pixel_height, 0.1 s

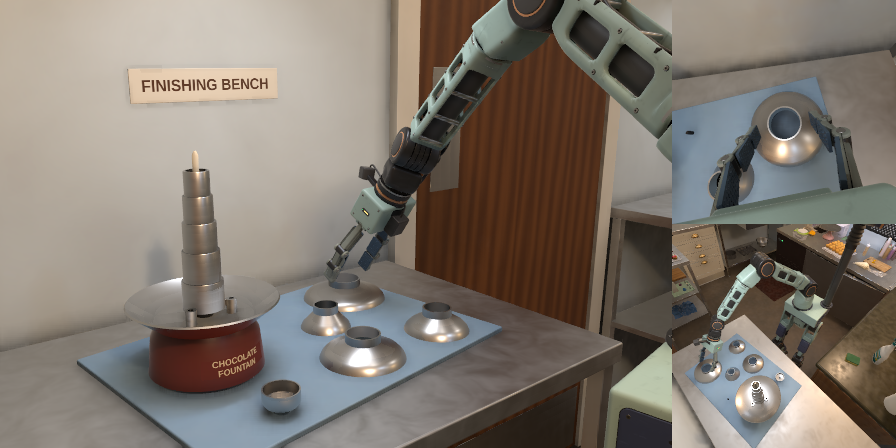R 24 367 1168, -39 84 38, 69 -1 72, 85. Base. Camera 444, 0 24 97, 100 1 0

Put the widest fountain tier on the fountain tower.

R346270066500500501493 B500500500
